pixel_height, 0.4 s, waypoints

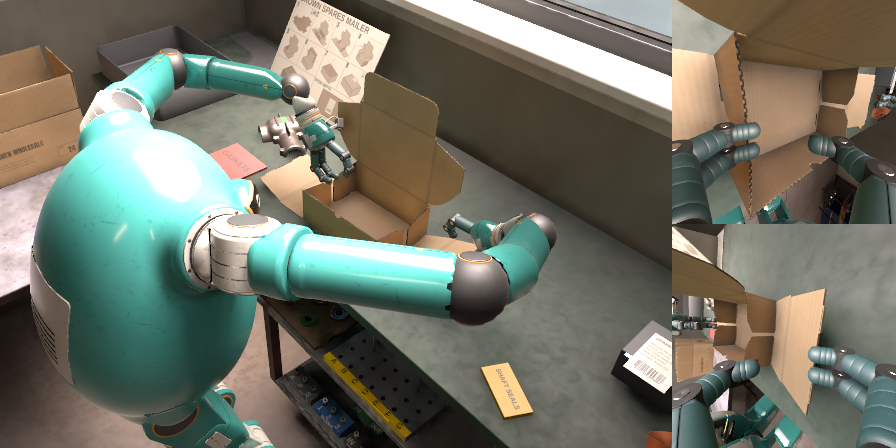R 252 862 949, -35 69 63, 60 68 -42, 46, tips 0 -32 130, 12 31 130, -12 31 130. L 12 884 1212, 46 77 -44, 50 -63 -59, 46, tips 0 32 130, 12 -30 131, -12 -32 131. Base. Camera 982, 0 64 76, 100 0 0

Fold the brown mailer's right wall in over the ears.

R454260073498500500500i500500500m500501501 L340183083499501500515t500500500i500478505m500493503 B500500500
